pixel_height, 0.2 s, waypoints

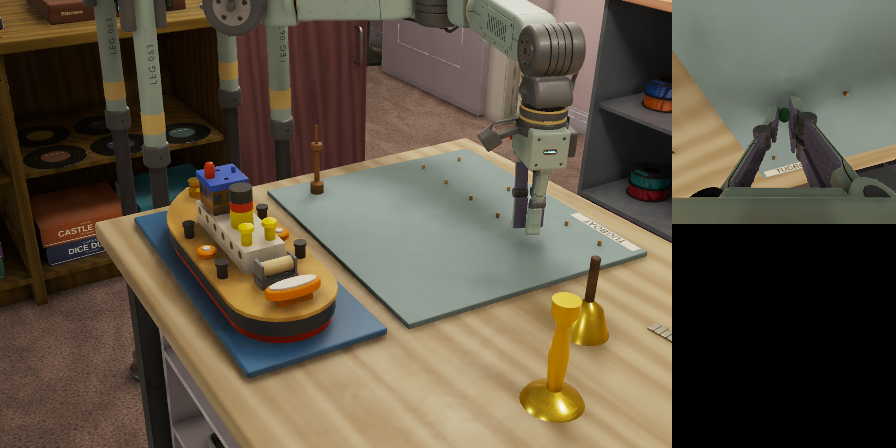R 278 540 1065, 0 100 0, -10 0 99, 12. Base. Camera 587, 0 46 89, 100 0 0

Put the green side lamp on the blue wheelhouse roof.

R509198080500501500495 B500500500
